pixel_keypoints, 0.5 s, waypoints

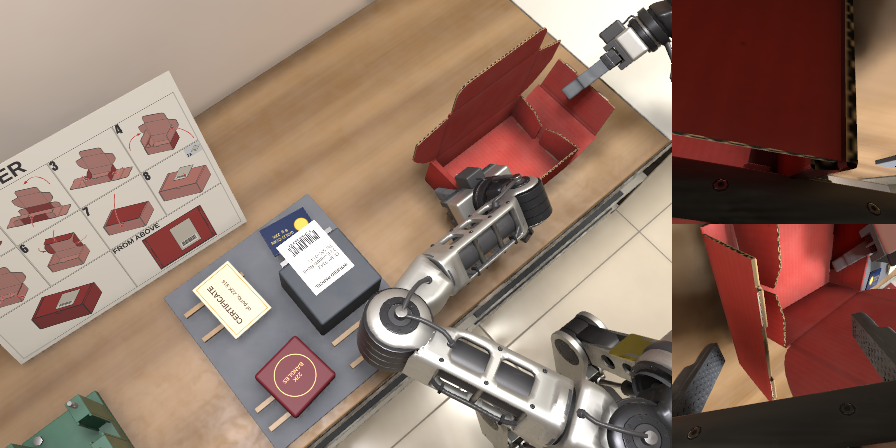R 403 -230 1121, -67 55 49, -42 26 -87, 109. L 190 -57 1145, -39 -12 91, -77 58 -26, 9. Camera 1059, 1 -39 -92

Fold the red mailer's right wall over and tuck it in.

R787251542723317527727321521 L649461507604456507612446505
